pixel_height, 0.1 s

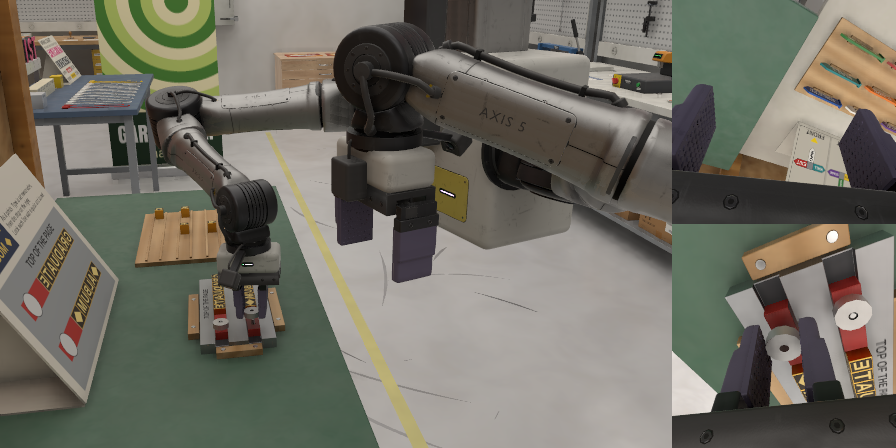R -137 493 977, 0 100 0, -100 0 -2, 24. L 44 242 608, 0 100 0, 47 0 -88, 94. Base. Camera 551, 0 34 94, 100 0 0

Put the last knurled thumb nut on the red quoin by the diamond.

R251307056500496500491 L381246310 B500500500
